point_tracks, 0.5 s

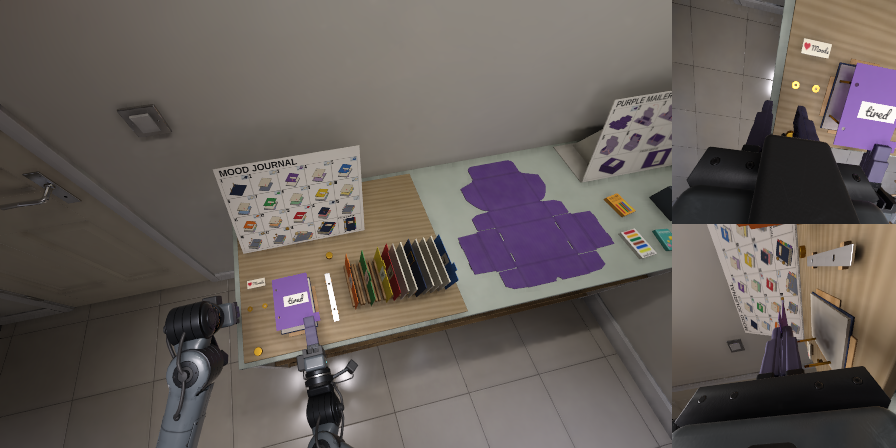R -73 267 757, -22 -82 53, 6 53 84, 1. L -279 233 717, -5 23 97, 98 -19 10, 30. Base. Head 0 62. Camera 1689, 0 -47 -88
0: (316.4, 369.0, 0.693)
1: (307.9, 319.8, 0.748)
2: (309.0, 321.6, 0.766)
10: (209.1, 317.6, 0.600)
11: (237.0, 310.9, 0.719)
12: (217.3, 315.1, 0.715)
base: (0.000, 0.000, 0.000)
head: (-0.002, 1.084)

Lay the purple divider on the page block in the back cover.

0: (317.4, 368.6, 0.706)
1: (309.0, 320.3, 0.762)
2: (310.0, 322.0, 0.778)
10: (209.1, 317.5, 0.600)
11: (237.1, 310.8, 0.719)
12: (217.4, 315.0, 0.715)
